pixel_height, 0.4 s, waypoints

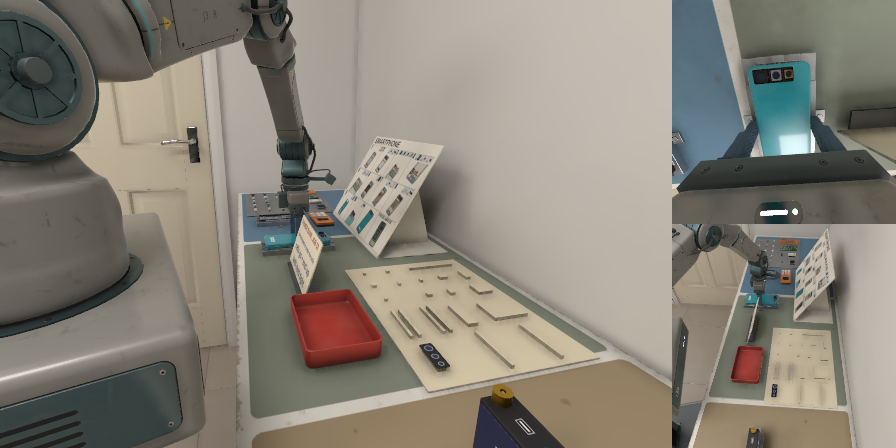R -97 290 861, 0 100 0, 26 0 -97, 75. Base. Camera 323, 0 29 96, 100 -1 0

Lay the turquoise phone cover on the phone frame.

R296234033500500500499 B500500500
